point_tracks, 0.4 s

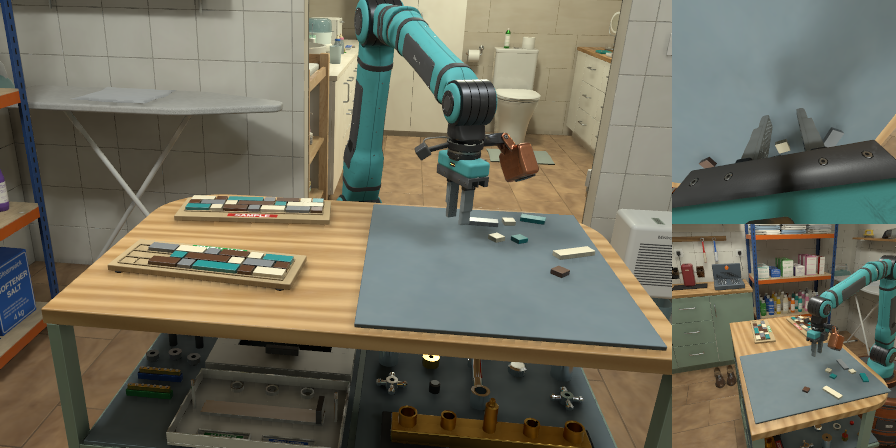R 243 -19 1218, -2 93 37, -39 -35 85, 36. Camera 492, 2 -93 -37
0: (462.7, 155.5, 1.174)
1: (464.6, 218.4, 1.195)
2: (449.1, 209.1, 1.242)

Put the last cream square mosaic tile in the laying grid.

0: (504.3, 162.5, 1.192)
1: (506.6, 224.2, 1.214)
2: (487.6, 215.2, 1.259)
